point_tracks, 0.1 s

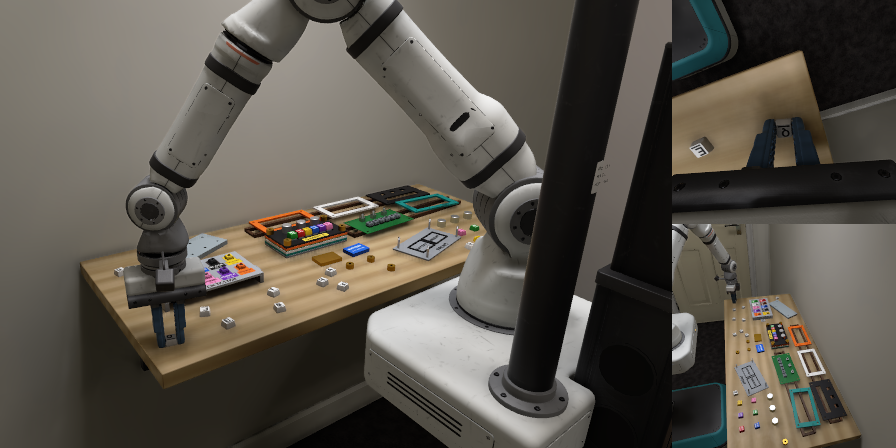R -258 175 843, -3 93 38, -92 12 -38, 17. Camera 498, 3 -93 -37
0: (162.9, 266.5, 0.797)
1: (181.6, 333.0, 0.850)
2: (157.1, 337.7, 0.836)

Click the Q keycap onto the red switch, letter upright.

0: (162.3, 261.1, 0.794)
1: (175.6, 329.2, 0.843)
2: (162.2, 331.8, 0.836)
